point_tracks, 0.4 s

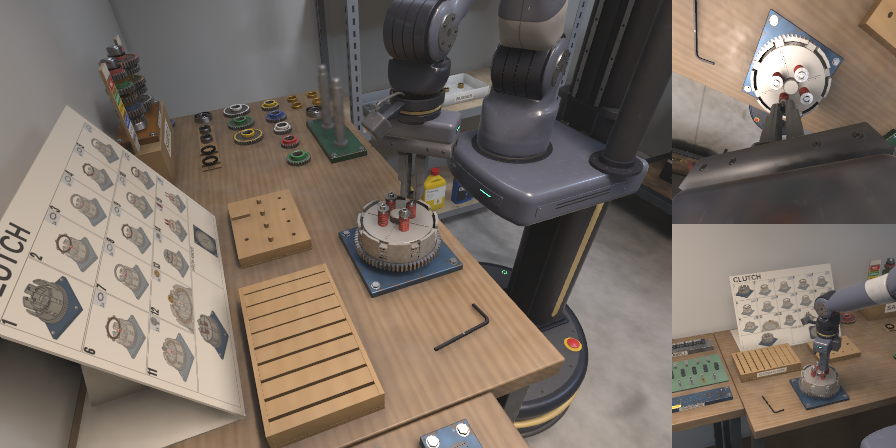R 115 -53 598, 8 78 62, -89 -23 39, 9. Base. Camera 1344, -8 -78 -63
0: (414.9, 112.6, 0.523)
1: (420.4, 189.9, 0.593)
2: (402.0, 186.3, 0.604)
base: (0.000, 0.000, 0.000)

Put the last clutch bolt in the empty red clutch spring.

0: (414.6, 119.1, 0.529)
1: (417.3, 194.4, 0.600)
2: (404.6, 191.8, 0.608)
